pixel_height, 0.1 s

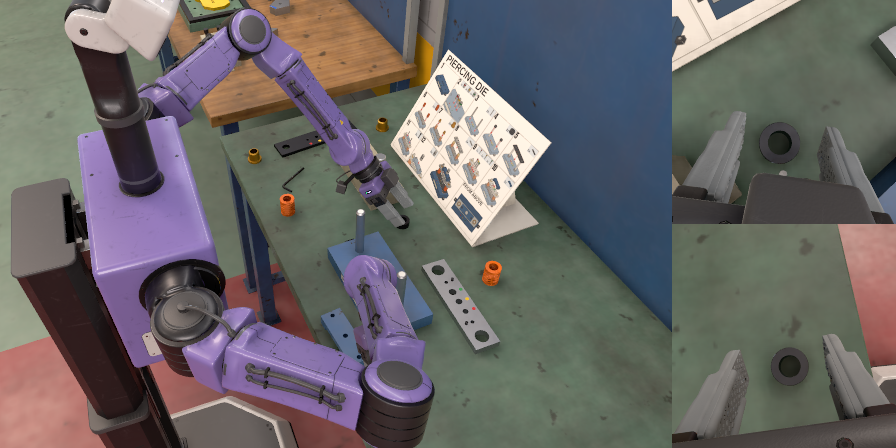R 103 1014 581, 23 83 -52, -92 0 -40, 60. L 153 1035 1055, 61 75 -25, -37 0 -93, 60. Base. Camera 1077, 0 71 70, 100 1 0

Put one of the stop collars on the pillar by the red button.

R394383063 L400217021500500500500 B500500500
